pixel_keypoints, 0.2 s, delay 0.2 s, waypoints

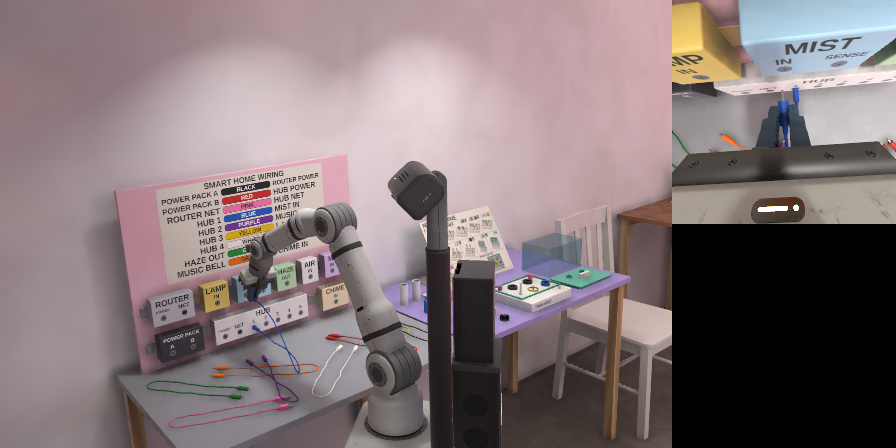R -277 241 2106, -24 76 61, 82 -19 55, 11. Base. Camera 1691, -6 -97 -25

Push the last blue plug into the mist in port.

R422568502413607503419606500 B501500500
